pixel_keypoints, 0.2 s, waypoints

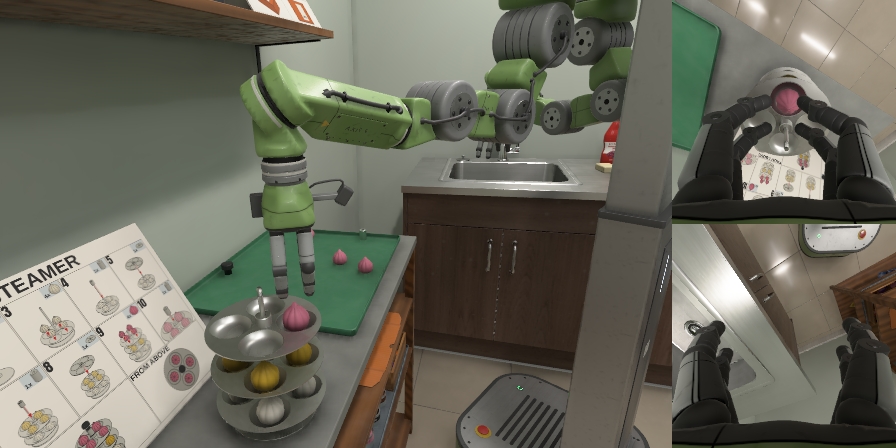R 569 -262 1477, 5 94 33, -73 27 -63, 126, tips 18 -74 147, 18 74 147, -18 74 147, -18 -74 147. L -60 83 594, 5 94 33, 14 33 -93, 27, tips 19 21 146, 18 -21 146, -18 -22 147, -18 22 146. Base. Camera 490, -5 -94 -33

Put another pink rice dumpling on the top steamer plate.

R658340500665386500645395500r500500500 L461450564470572559465553560t500500500i500500500m500500500r500499500 B500500500
